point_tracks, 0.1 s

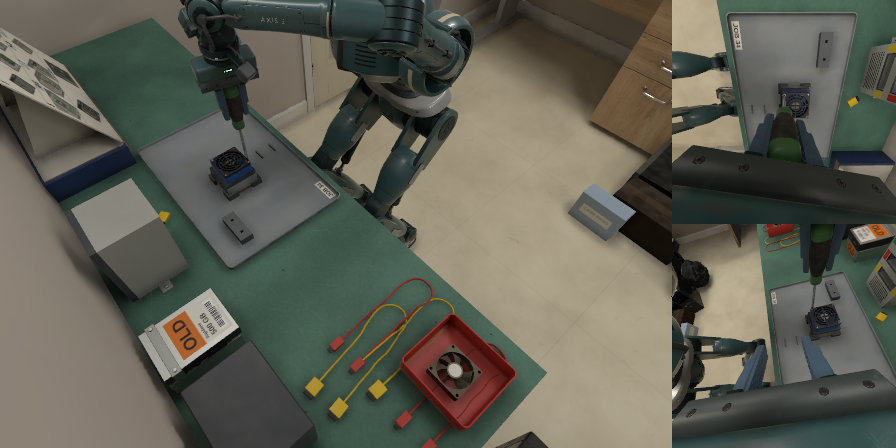R -238 -374 936, 46 85 26, -76 53 -37, 48. L -205 -231 847, 0 58 82, -89 36 -26, 29. Base. Camera 778, -1 -58 -82
0: (200.0, 4.1, 0.905)
1: (242.1, 51.0, 0.949)
2: (216.0, 62.6, 0.923)
10: (221.2, 55.8, 0.749)
11: (222.5, 112.8, 0.840)
12: (245.5, 105.7, 0.853)
base: (0.000, 0.000, 0.000)

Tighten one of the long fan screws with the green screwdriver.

0: (199.9, 4.2, 0.905)
1: (242.0, 51.1, 0.949)
2: (215.9, 62.7, 0.923)
10: (221.9, 57.4, 0.750)
11: (229.8, 110.4, 0.848)
12: (239.8, 110.3, 0.849)
